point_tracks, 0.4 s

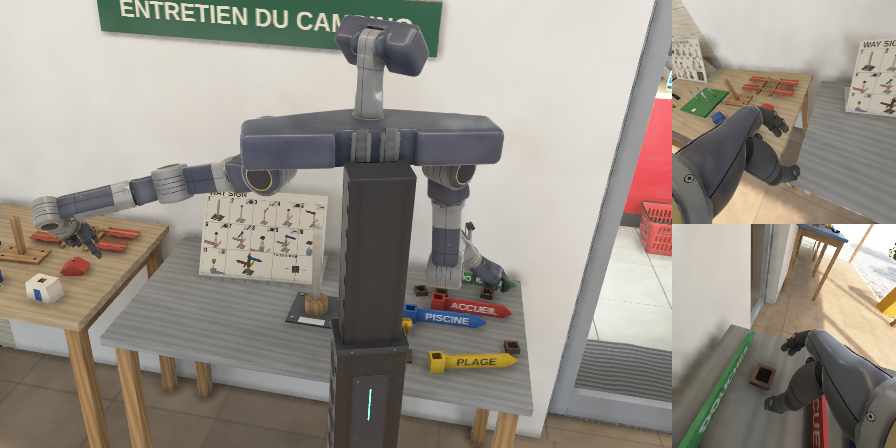R 495 196 2035, 10 65 75, 94 18 -28, 80, tips 15 0 125, 24 94 125, 6 94 125, -10 40 66, -21 39 59. L -658 64 1714, 35 71 61, 47 43 -77, 56, tips 15 -12 125, 24 -82 125, 6 -83 125, -10 -40 66, -21 -40 59. Base. Camera 1938, 3 -88 -48
0: (490.8, 261.0, 1.945)
1: (472.0, 280.1, 2.049)
2: (503.0, 286.5, 2.022)
3: (0.015, 0.000, 0.125)
4: (0.024, 0.094, 0.125)
5: (0.006, 0.094, 0.125)
6: (-0.010, 0.040, 0.066)
7: (-0.021, 0.039, 0.059)
10: (67.5, 215.2, 1.640)
11: (96.8, 253.1, 1.685)
12: (91.9, 240.3, 1.743)
13: (0.015, -0.012, 0.125)
14: (0.024, -0.082, 0.125)
15: (0.006, -0.083, 0.125)
16: (-0.010, -0.040, 0.066)
17: (-0.021, -0.040, 0.059)
base: (0.000, 0.000, 0.000)

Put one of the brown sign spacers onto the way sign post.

0: (489.6, 269.4, 1.979)
1: (473.6, 288.3, 2.081)
2: (499.3, 293.5, 2.058)
3: (0.015, 0.007, 0.125)
4: (0.024, 0.083, 0.125)
5: (0.006, 0.085, 0.125)
10: (67.6, 215.1, 1.640)
11: (96.9, 253.1, 1.685)
12: (92.1, 240.2, 1.743)
14: (0.024, -0.083, 0.125)
15: (0.006, -0.082, 0.125)
17: (-0.021, -0.039, 0.059)
